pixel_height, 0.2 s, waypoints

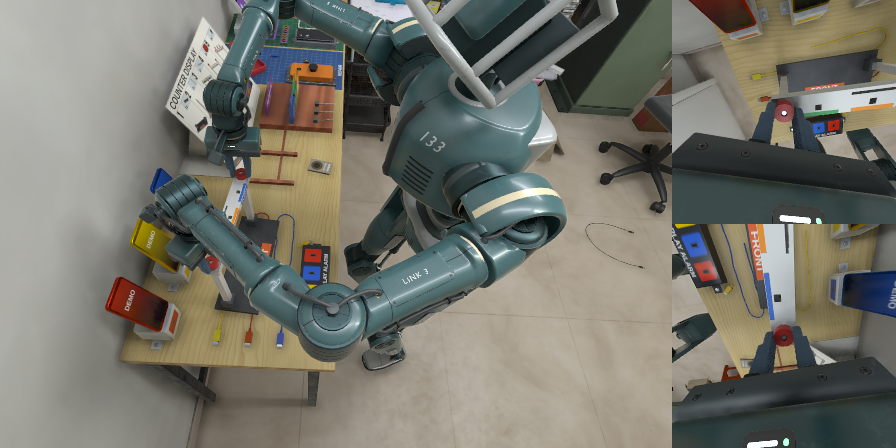R -184 693 586, 0 100 0, -100 0 -4, 25. L -211 693 348, 0 100 -1, 47 1 88, 25. Base. Camera 906, 5 84 54, 100 -6 0

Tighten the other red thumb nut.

R239170212499502501475 L209261212499502500475 B500500500
